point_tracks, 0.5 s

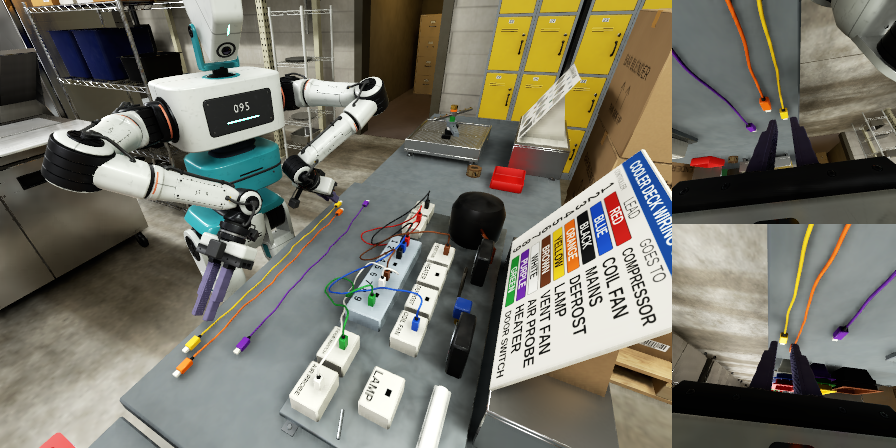R -289 193 705, -31 94 -12, 88 24 -41, 23. L -16 -90 1115, 36 23 90, -88 -25 41, 23. Base. Camera 599, -3 -83 -55
0: (222.5, 258.9, 0.719)
1: (196.4, 307.9, 0.714)
2: (210.2, 314.7, 0.696)
10: (316.2, 185.3, 1.006)
11: (325.1, 195.6, 1.123)
12: (335.9, 198.3, 1.106)
base: (0.000, 0.000, 0.000)

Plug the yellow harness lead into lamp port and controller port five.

0: (212.8, 277.9, 0.708)
1: (186.2, 327.7, 0.703)
2: (199.9, 335.2, 0.685)
10: (322.2, 188.2, 1.047)
11: (329.9, 197.9, 1.165)
12: (340.6, 200.5, 1.147)
